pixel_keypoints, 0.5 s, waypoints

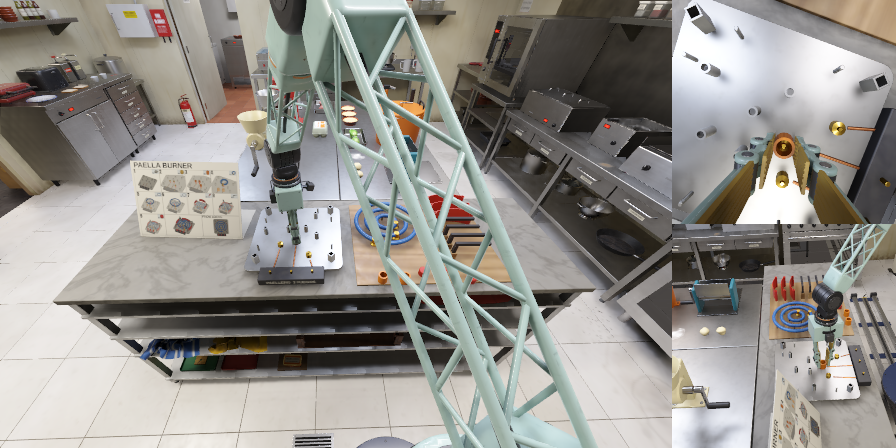R -154 42 951, 0 75 67, 23 65 -73, 30. Camera 726, 0 -75 -67

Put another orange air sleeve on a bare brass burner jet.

R455477497458506502459523492
